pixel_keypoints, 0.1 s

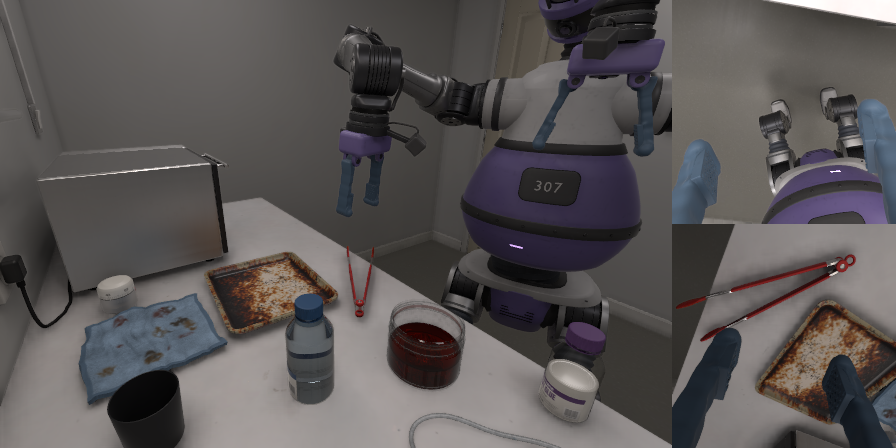R 40 -40 566, -8 90 43, -66 27 -70, 62. L 348 -111 443, 0 94 35, -85 -19 50, 100. Camera 346, 0 -94 -35

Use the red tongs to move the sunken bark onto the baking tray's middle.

R531380483539476481505490496 L776232500
